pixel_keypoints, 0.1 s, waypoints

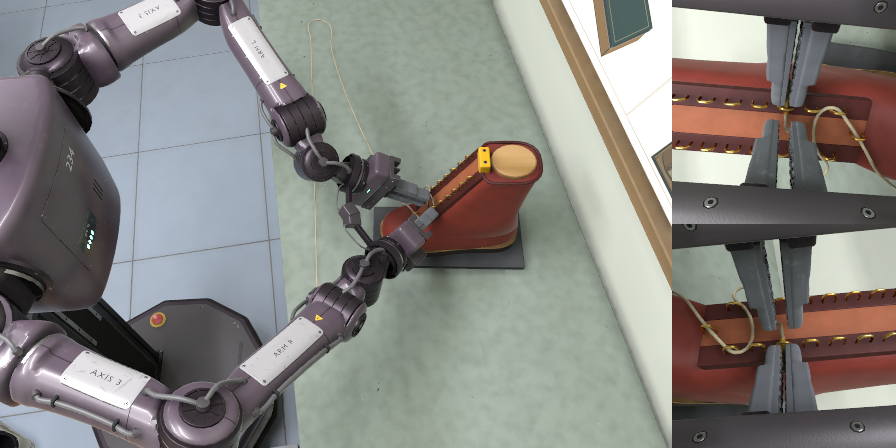R 168 -14 1095, 62 -51 60, 41 -44 -80, 2. L 154 -49 1106, 91 28 32, -42 44 79, 8. Base. Camera 1103, -8 -51 -86

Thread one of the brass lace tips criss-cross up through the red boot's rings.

R555550491590499490595493494 L523428498576464501586450496 B500500500
